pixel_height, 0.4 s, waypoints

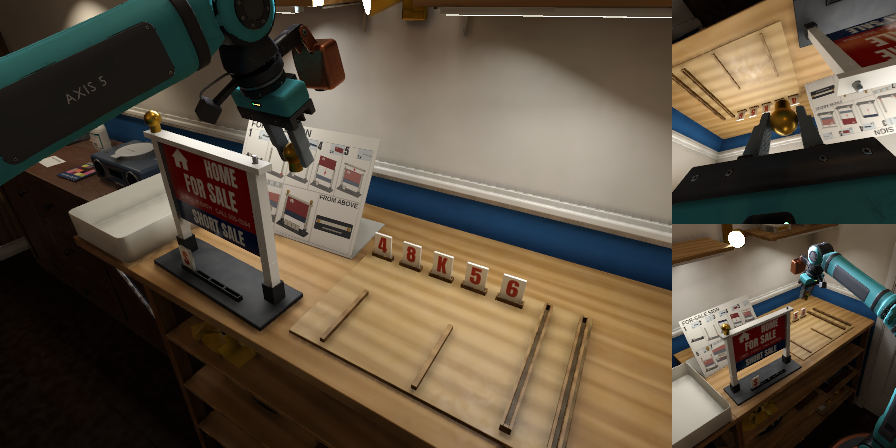R -71 231 589, 24 93 27, -76 1 65, 34. Base. Camera 600, -2 52 85, 100 4 0

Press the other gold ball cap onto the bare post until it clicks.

R252130387500480500466 B500500500
